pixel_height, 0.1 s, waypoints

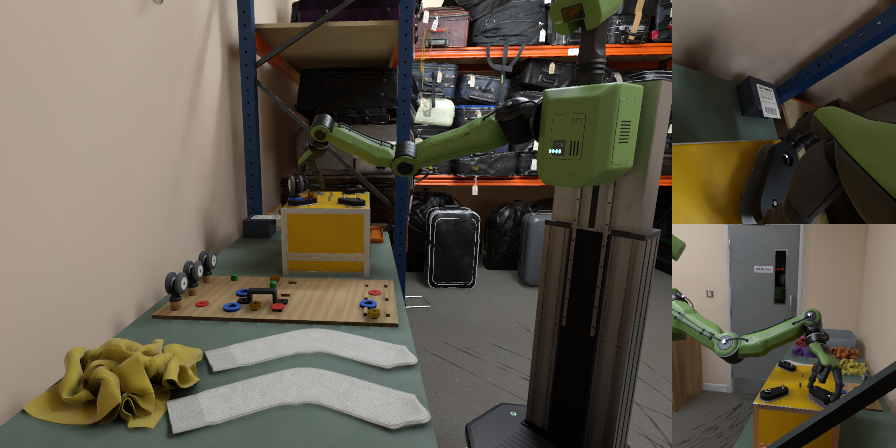R -80 158 1437, 21 96 20, -64 -2 76, 89, tips 15 -4 124, 24 100 125, 6 100 125, -11 43 56. Base. Camera 391, 0 20 98, 100 0 0

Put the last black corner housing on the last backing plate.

R312185227498500502485t501532500i498481502m500485500r500500500 B500500500
